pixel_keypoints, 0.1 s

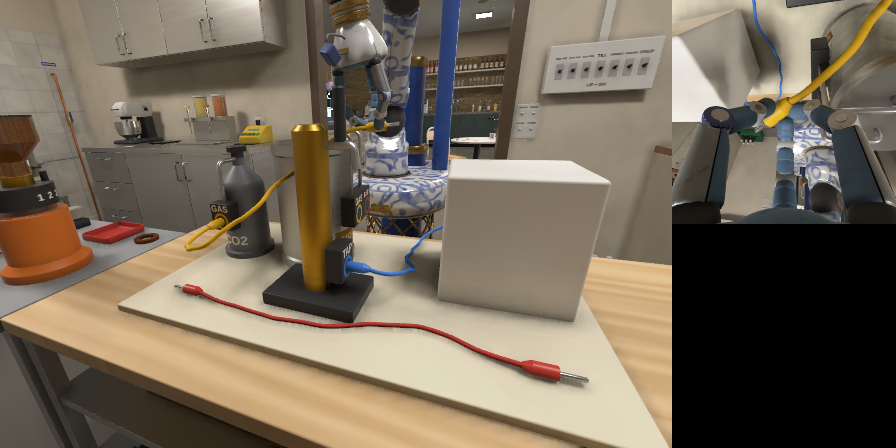R 62 -180 546, 25 86 44, -51 -27 82, 12, tips 0 -18 147, 10 8 145, -8 7 145. Base. Camera 1114, -4 -94 -34

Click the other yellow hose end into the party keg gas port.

R523234501541348511533348492t501527483i489480489m503482493 B500500500
